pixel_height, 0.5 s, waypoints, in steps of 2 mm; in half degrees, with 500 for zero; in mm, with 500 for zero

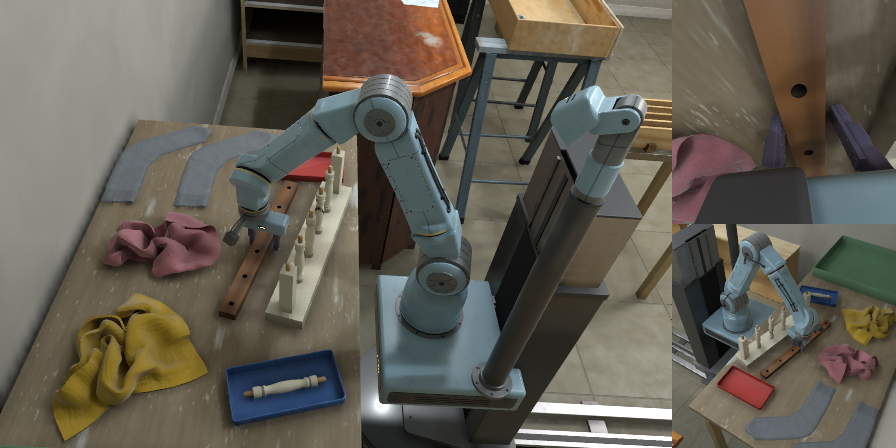R -117 965 920, 0 100 0, 97 0 -25, 46. Camera 1758, 5 70 71, 100 -8 0

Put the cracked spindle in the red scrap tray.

R258214430510529480500
